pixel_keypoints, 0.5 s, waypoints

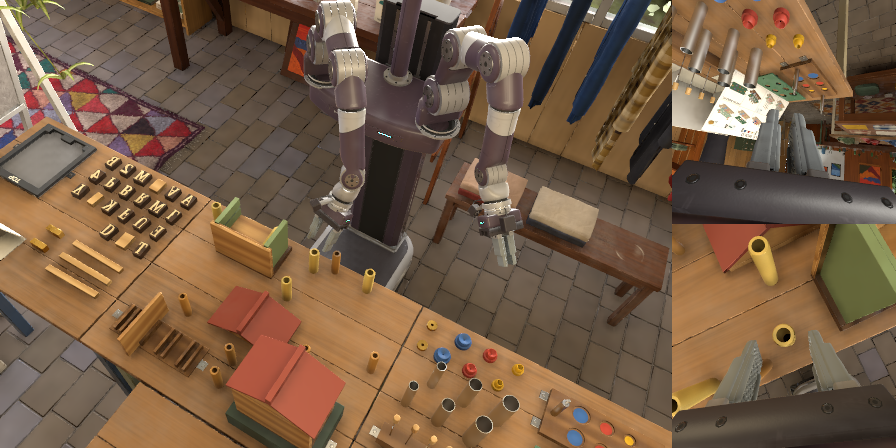R -46 47 1490, -40 79 46, -71 -59 38, 52. L 427 91 1309, 21 97 9, 95 -22 23, 14. Base. Camera 1352, 6 -60 -80

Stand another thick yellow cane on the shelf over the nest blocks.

R494493515486554515468531514 L660483500
